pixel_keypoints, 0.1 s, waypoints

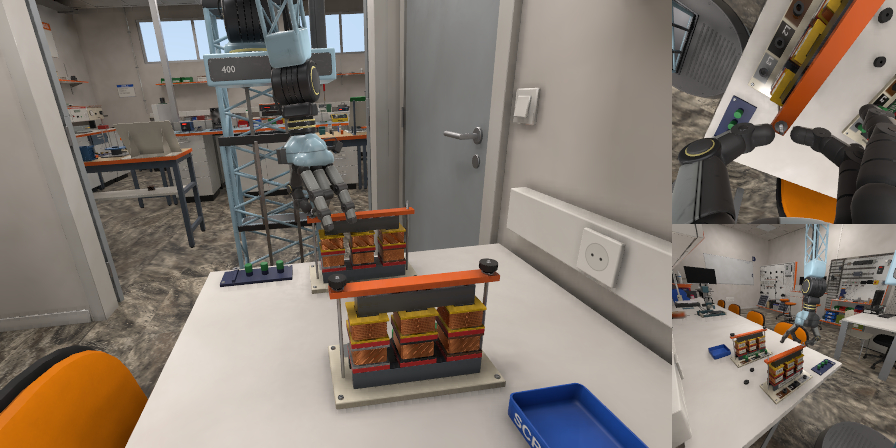R -53 -25 805, 10 95 28, 58 17 -79, 18, tips 0 -23 158, 30 104 171, 0 18 160, -30 106 171. Camera 430, -6 -94 -34

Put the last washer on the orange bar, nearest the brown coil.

R459385496461464499472467494t500501500i500514491m500501500r500514490
